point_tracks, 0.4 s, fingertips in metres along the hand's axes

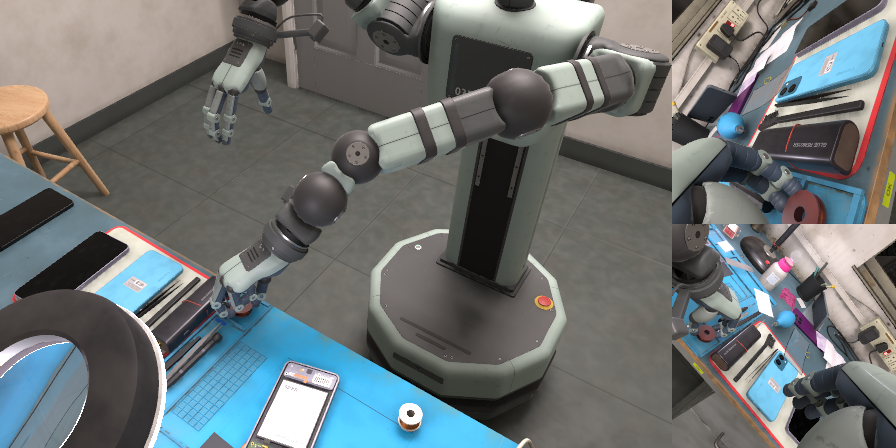R -134 -152 860, 1 75 67, -57 55 -61, 81, tips 13 -10 103, 18 89 104, 3 90 105, -11 90 102. L -133 114 819, -12 77 63, 90 -18 39, 25, tips 13 -20 104, 20 -59 105, 5 -58 105, -8 -35 48. Camera 651, -1 -75 -67
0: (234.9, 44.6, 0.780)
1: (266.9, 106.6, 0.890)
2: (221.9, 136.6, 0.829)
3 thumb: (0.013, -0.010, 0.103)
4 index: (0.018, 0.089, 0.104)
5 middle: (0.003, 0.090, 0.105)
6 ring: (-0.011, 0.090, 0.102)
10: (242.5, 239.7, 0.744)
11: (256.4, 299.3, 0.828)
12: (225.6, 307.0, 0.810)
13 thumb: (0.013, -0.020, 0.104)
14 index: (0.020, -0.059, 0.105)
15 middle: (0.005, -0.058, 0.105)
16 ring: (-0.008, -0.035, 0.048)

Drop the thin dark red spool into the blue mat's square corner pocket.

0: (235.0, 44.7, 0.780)
1: (266.9, 106.7, 0.890)
2: (221.9, 136.7, 0.829)
10: (243.9, 240.0, 0.748)
11: (257.3, 299.4, 0.832)
12: (227.3, 306.9, 0.814)
13 thumb: (0.013, -0.019, 0.104)
14 index: (0.020, -0.060, 0.105)
15 middle: (0.005, -0.059, 0.105)
16 ring: (-0.008, -0.035, 0.047)
